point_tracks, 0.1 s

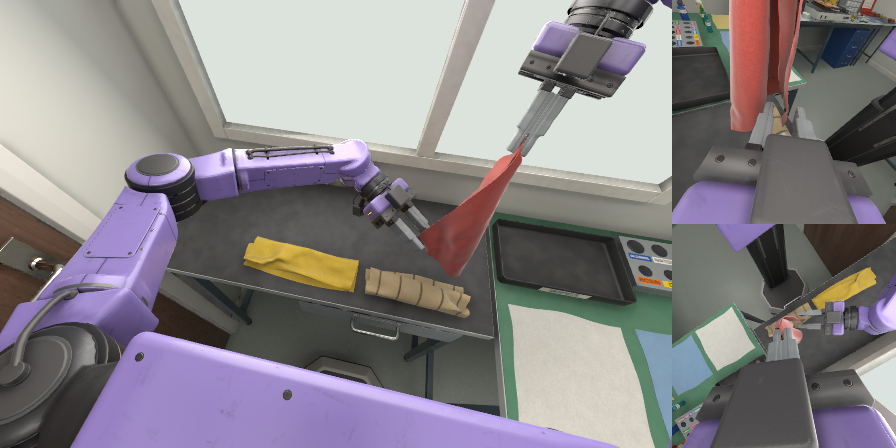R 241 -104 362, -30 82 49, -82 -49 30, 2. L 172 30 555, 66 75 -6, -71 60 -38, 30. Base. Head 12 58. Camera 1478, 0 -53 -85
0: (588.7, 38.1, 0.303)
1: (528.1, 146.7, 0.359)
2: (511.0, 140.0, 0.365)
10: (380.6, 193.8, 0.563)
11: (413.5, 246.0, 0.546)
12: (428.2, 230.6, 0.565)
base: (0.000, 0.000, 0.000)
head: (0.211, 1.013)

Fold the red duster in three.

0: (588.4, 38.1, 0.303)
1: (527.3, 146.4, 0.359)
2: (511.7, 140.3, 0.365)
10: (380.8, 194.6, 0.563)
11: (413.8, 246.8, 0.546)
12: (428.4, 231.3, 0.565)
